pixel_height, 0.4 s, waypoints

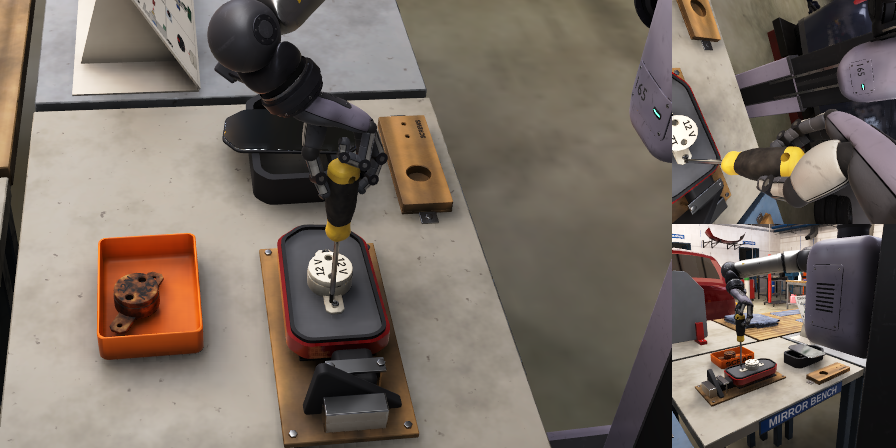R 49 732 882, 11 94 -31, 93 1 37, 26, tips 11 18 104, 20 56 105, 5 57 105, -8 36 47. Base. Camera 969, 4 67 74, 100 -6 0

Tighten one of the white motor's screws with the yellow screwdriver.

R342183239500372500485t505529490i498486495m499486494r500500500 B500500500
